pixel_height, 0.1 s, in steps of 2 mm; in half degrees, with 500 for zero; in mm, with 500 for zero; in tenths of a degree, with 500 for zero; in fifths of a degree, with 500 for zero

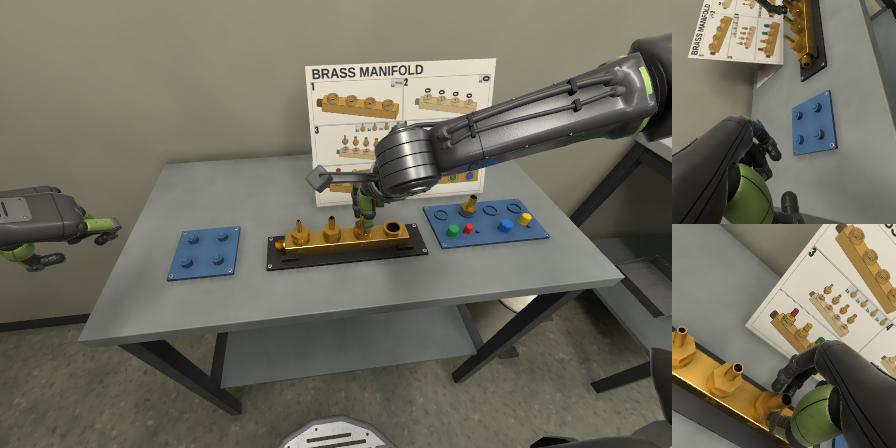R 54 382 367, 1 100 -1, -13 1 99, 21, tips 15 29 125, 24 64 126, 6 65 126, -10 41 64, -22 40 58. L -367 325 246, -23 93 30, -80 0 -61, 22, tips 17 -21 106, 17 -73 107, 6 -43 74, -10 -40 66, -21 -39 60. Base. Head -7 47. Camera 1346, 0 74 68, 100 0 0

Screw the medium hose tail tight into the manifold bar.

R363217482500456501501t500500500i500500500m500500500r500500501l500500500 L083250511500500500501t500500500i500500500m500500499r500500500l500500500 B500500500 E500500
